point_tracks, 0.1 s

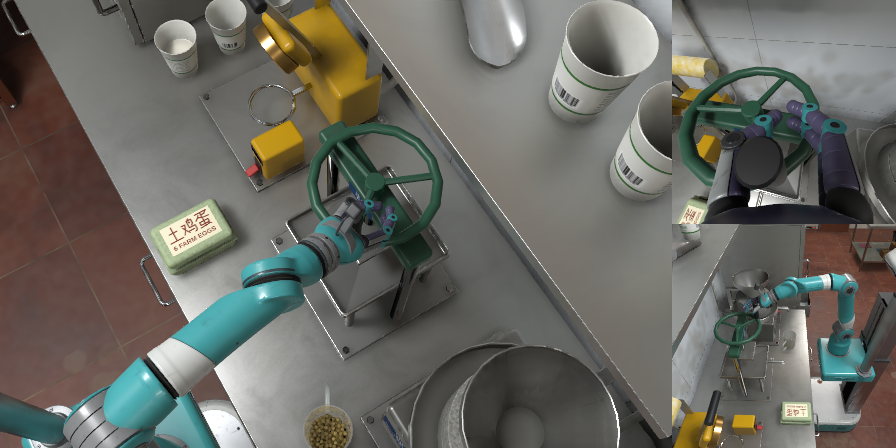R 66 -18 1096, 65 -44 62, 70 67 -26, 3, tips 0 -8 121, 10 9 123, -10 9 123. Camera 1476, 1 -37 -93
0: (326.2, 248.0, 1.021)
1: (373.8, 205.6, 1.099)
2: (385.0, 216.0, 1.093)
3: (0.000, -0.008, 0.121)
4: (0.010, 0.009, 0.123)
5: (-0.010, 0.009, 0.123)

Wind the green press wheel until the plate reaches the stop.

0: (363.8, 243.3, 1.026)
1: (413.6, 204.9, 1.101)
2: (423.5, 215.4, 1.095)
3: (0.000, -0.007, 0.121)
4: (0.010, 0.010, 0.123)
